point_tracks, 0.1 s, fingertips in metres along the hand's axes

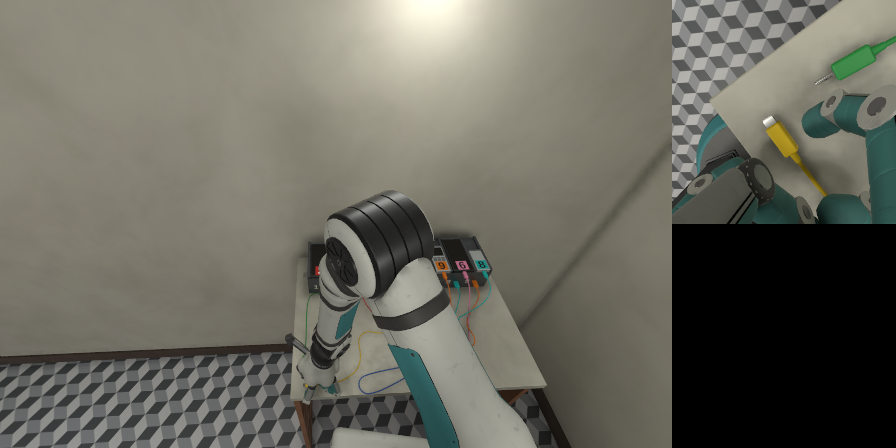R -66 431 846, -23 72 66, 97 13 19, 39, tips 0 28 101, 30 -10 142, 16 22 108, -16 22 108, -30 -10 142. Base. Camera 922, 0 -73 -69
0: (319.3, 361.7, 0.767)
1: (300.2, 379.7, 0.840)
2: (321.4, 380.3, 0.851)
3 thumb: (0.000, 0.028, 0.101)
4 index: (0.030, -0.010, 0.142)
5 middle: (0.016, 0.022, 0.108)
6 ring: (-0.016, 0.022, 0.108)
7 little: (-0.030, -0.010, 0.142)
base: (0.000, 0.000, 0.000)

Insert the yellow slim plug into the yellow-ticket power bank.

0: (319.5, 364.4, 0.776)
1: (300.7, 382.0, 0.850)
2: (321.5, 382.6, 0.861)
4 index: (0.022, -0.008, 0.139)
7 little: (-0.022, -0.007, 0.139)
